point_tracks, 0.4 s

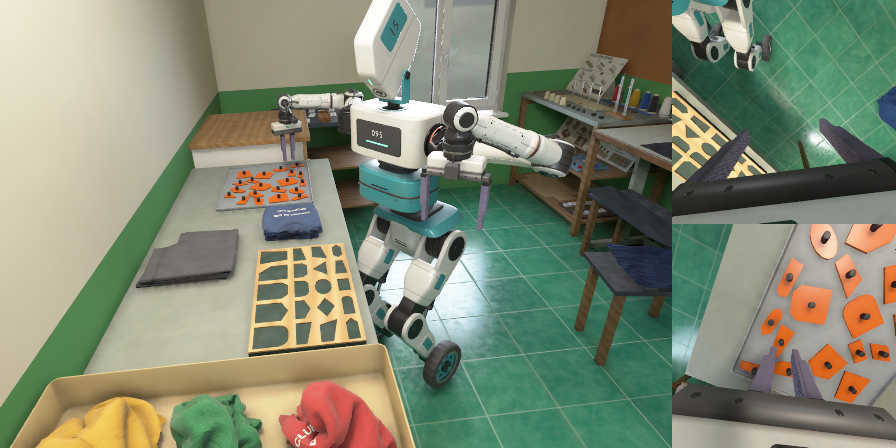R -219 -309 2059, 2 88 48, -91 21 -35, 27. L 290 -11 1113, 4 89 46, 88 18 -44, 128. Base. Camera 1529, -4 -89 -46
0: (285.9, 131.2, 2.001)
1: (292.6, 155.6, 2.067)
2: (283.1, 157.3, 2.051)
10: (454.4, 173.5, 1.058)
11: (480.8, 223.9, 1.080)
12: (422.2, 213.3, 1.146)
base: (0.000, 0.000, 0.000)

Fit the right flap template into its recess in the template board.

0: (286.8, 134.4, 2.009)
1: (293.9, 158.8, 2.072)
2: (284.4, 160.5, 2.057)
10: (454.5, 173.8, 1.058)
11: (480.9, 224.1, 1.080)
12: (422.2, 213.5, 1.146)
